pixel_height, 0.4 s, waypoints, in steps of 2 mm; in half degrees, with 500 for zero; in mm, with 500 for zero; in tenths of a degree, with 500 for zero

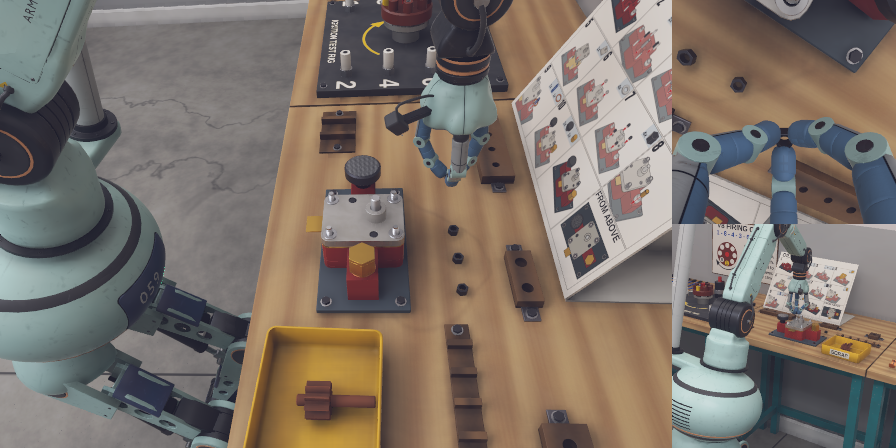R 124 468 540, 1 100 0, 2 0 100, 8, tips 0 -12 146, 11 6 146, -11 6 146. Base. Camera 1359, -5 72 69, 100 7 0

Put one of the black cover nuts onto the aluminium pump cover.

R397159464501522500492t500508496i490494494m511494494 B500500500
